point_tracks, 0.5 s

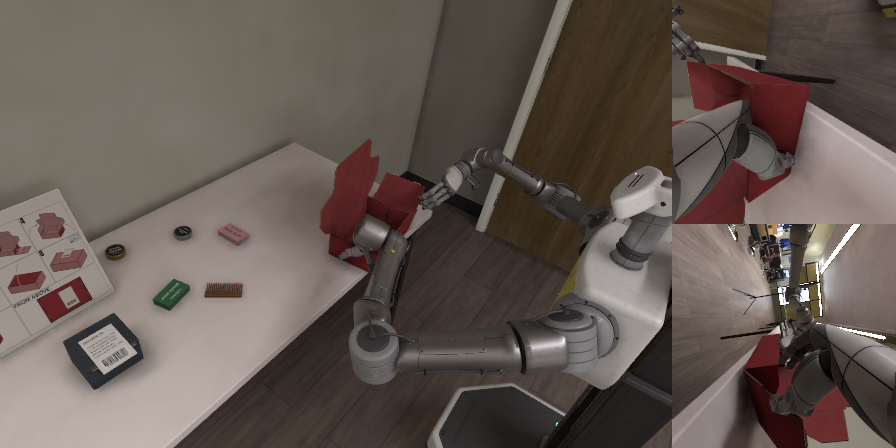R 295 -75 1524, -82 48 31, -17 32 -93, 51, tips 13 17 134, 25 84 135, 6 85 135, -11 86 131. L 26 96 1403, -68 37 64, -64 13 -76, 3, tips 17 -41 133, 18 -61 133, 5 -60 133, -11 -54 129. Base. Camera 1748, 9 -78 -62
0: (456.8, 182.3, 1.486)
1: (423.9, 197.7, 1.557)
2: (424.1, 203.5, 1.491)
3: (0.013, 0.017, 0.134)
4: (0.025, 0.084, 0.135)
5: (0.006, 0.085, 0.135)
6: (-0.011, 0.086, 0.131)
10: (372.4, 241.1, 1.327)
11: (341.2, 255.2, 1.394)
12: (346.0, 253.8, 1.412)
13: (0.017, -0.041, 0.133)
14: (0.018, -0.061, 0.133)
15: (0.005, -0.060, 0.133)
16: (-0.011, -0.054, 0.129)
base: (0.000, 0.000, 0.000)

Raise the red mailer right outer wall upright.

0: (461.9, 188.3, 1.530)
1: (429.4, 197.4, 1.612)
2: (427.4, 205.0, 1.550)
3: (0.013, 0.016, 0.135)
10: (371.2, 245.0, 1.334)
11: (340.8, 258.4, 1.404)
12: (345.1, 257.2, 1.419)
13: (0.022, -0.077, 0.114)
14: (0.022, -0.043, 0.125)
15: (0.006, -0.052, 0.129)
